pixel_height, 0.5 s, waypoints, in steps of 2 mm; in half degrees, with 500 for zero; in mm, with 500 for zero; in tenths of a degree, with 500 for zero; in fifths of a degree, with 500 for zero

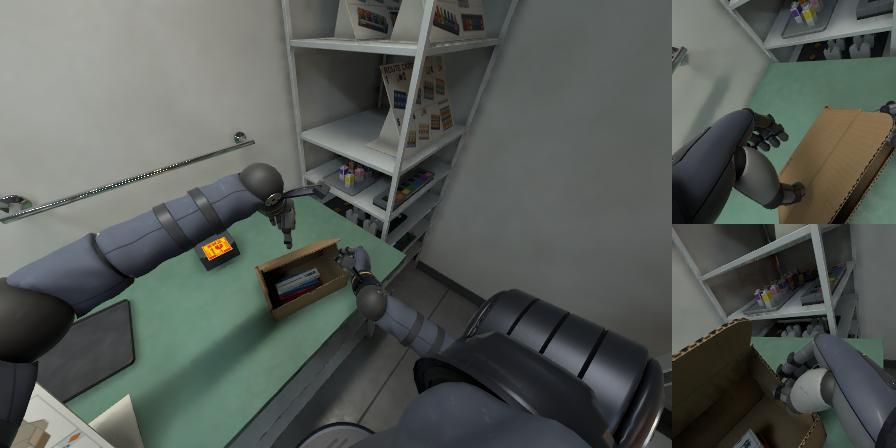R 8 532 447, -65 52 55, 59 -12 80, 0, tips 15 38 125, 22 54 126, 4 49 123, -12 47 122, -28 49 110. L -120 405 413, 1 100 -9, 11 -9 -99, 57, tips 16 -11 124, 21 -83 125, 4 -83 125, -12 -84 121, -28 -85 109. Base. Head -34 42. Camera 1442, 0 67 75, 100 0 0

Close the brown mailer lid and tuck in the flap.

R338256452499499499501t494520491i498485494m500498499r500500501 L294253499507495501501t500500500i500500501m500500500l500500501 B500500500
